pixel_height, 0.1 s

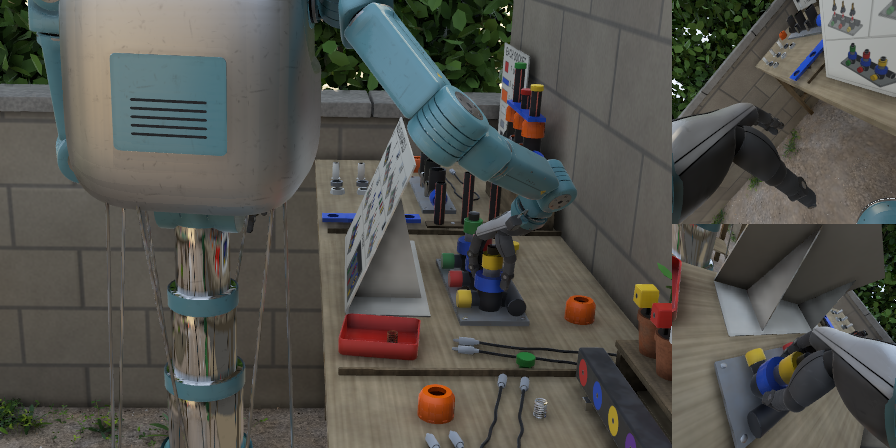R 297 599 1566, 0 100 1, -58 0 82, 50, tips 16 15 124, 21 81 125, 4 79 125. L -151 575 1810, 0 100 0, -13 0 -99, 96, tips 15 12 123, 21 -106 124, 4 -106 125. Base. Camera 670, 1 31 95, 100 -2 0

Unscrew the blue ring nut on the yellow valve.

R490276071500443500485t501527493i500481497m501489498 L254217094 B500500500
